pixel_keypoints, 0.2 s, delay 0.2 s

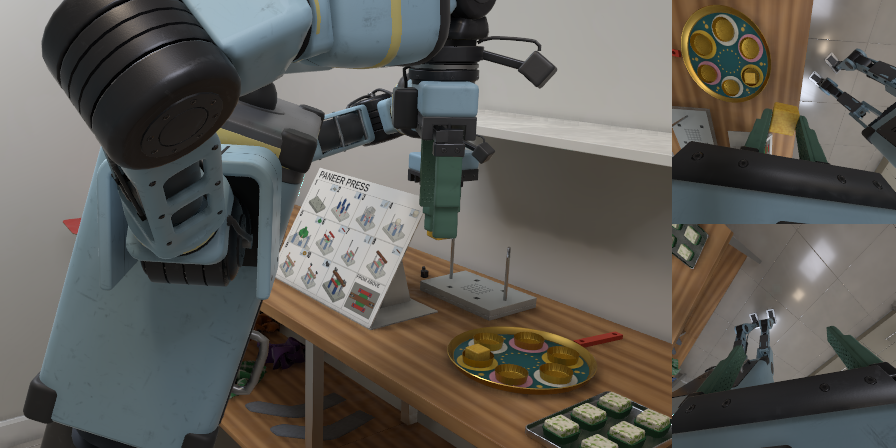R 96 -15 697, -1 97 26, -2 26 -97, 110. L 179 -3 1246, -1 97 26, -90 10 -42, 33. Base. Camera 603, 2 -97 -25

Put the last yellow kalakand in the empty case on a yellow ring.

R605285500 L654452534638554533660548532 B500500500
